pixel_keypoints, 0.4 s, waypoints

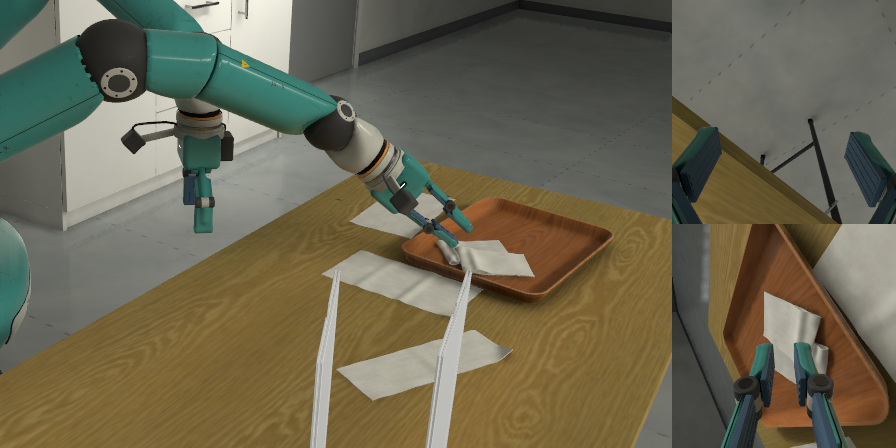R 162 6 1282, 73 59 34, -67 72 19, 17. L -201 -9 1348, -8 92 38, -28 -39 88, 96. Camera 1280, 7 -92 -38

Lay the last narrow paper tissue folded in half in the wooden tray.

R557423434619522432594551423 L363372500356468500368513500
